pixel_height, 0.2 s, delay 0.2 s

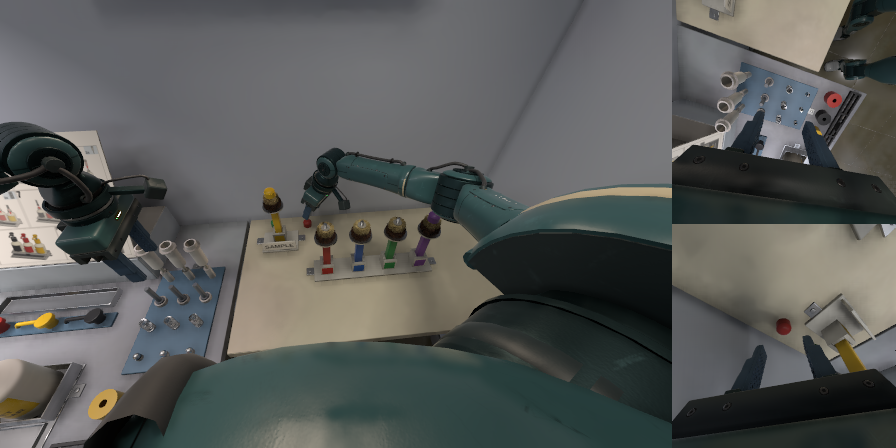R -76 536 559, -32 93 18, -50 0 -86, 52. L -339 360 248, 0 100 0, 20 0 -98, 54. Base. Head -31 47. Camera 619, 0 73 68, 100 0 0

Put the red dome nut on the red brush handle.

R310210075500500500500 L141259259 B500500500
